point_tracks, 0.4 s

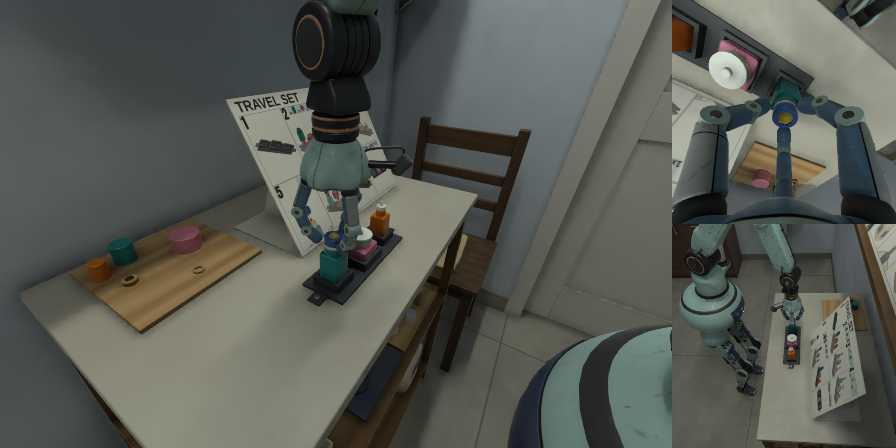R -2 17 463, -1 86 52, -55 43 -71, 36, tips 0 -26 146, 23 13 146, -23 13 146. Base. Camera 1144, 1 -86 -50
0: (334.3, 158.1, 0.401)
1: (343.3, 226.2, 0.483)
2: (322.8, 242.8, 0.443)
3: (0.000, -0.026, 0.146)
4: (0.023, 0.013, 0.146)
5: (-0.023, 0.013, 0.146)
base: (0.000, 0.000, 0.000)

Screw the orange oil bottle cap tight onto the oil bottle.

0: (311.5, 132.7, 0.383)
1: (325.6, 207.9, 0.465)
2: (301.1, 223.2, 0.426)
3: (0.000, -0.027, 0.147)
